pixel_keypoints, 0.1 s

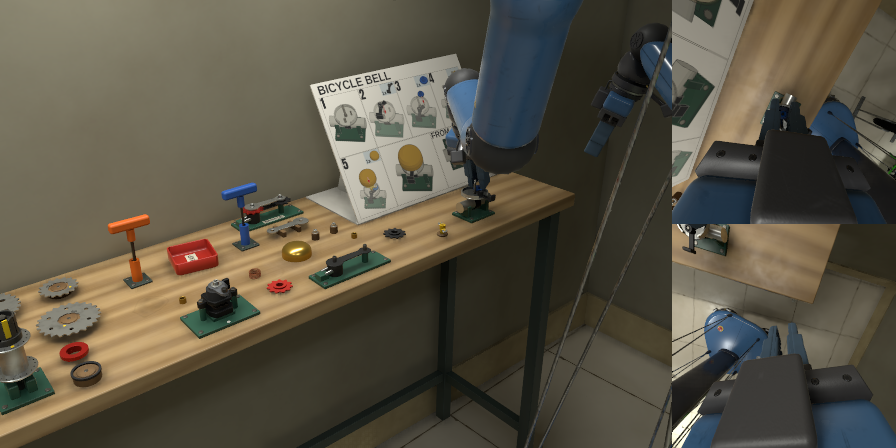R 522 -155 1372, -27 79 55, 45 -40 79, 14. L 295 -91 1400, 25 71 66, 80 23 -56, 15. Base. Camera 603, -4 -90 -43

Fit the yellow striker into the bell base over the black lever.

R785305500 L634355496 B500500500
